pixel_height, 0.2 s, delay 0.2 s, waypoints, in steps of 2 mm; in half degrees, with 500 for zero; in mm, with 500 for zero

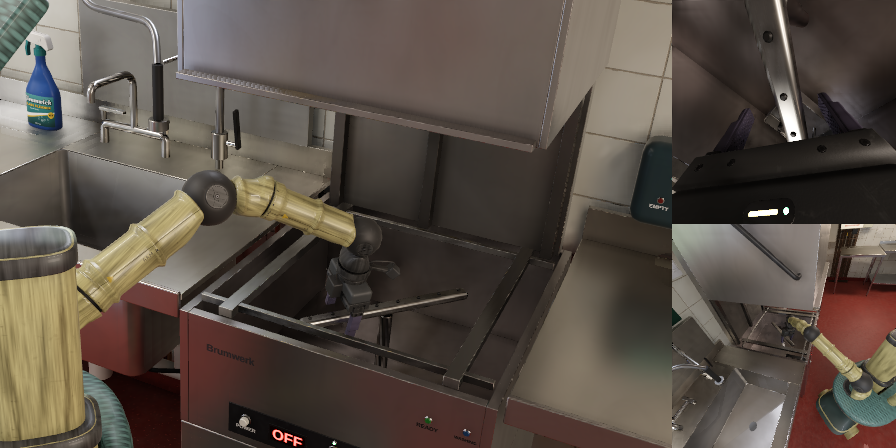R 75 941 1548, -12 96 25, 41 28 -87, 90. Camera 1742, 3 43 90, 100 -7 0

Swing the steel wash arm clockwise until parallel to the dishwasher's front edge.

R340317400500500500463
